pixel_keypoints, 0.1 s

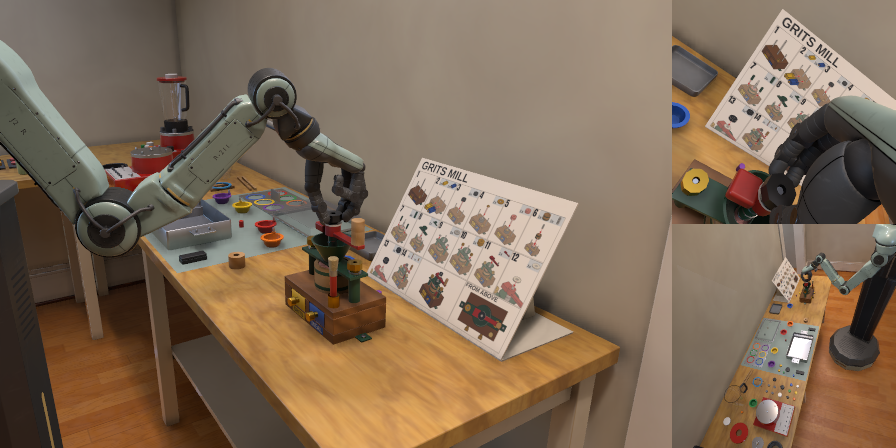R -5 -22 1062, 0 94 34, 89 -15 43, 24, tips 11 34 148, 31 76 149, 9 78 150, -14 51 68. Base. Camera 1327, 0 -94 -33

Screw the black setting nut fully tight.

R496388501490483505504481495t517525493i498491498m498487495r499501500 B500500500
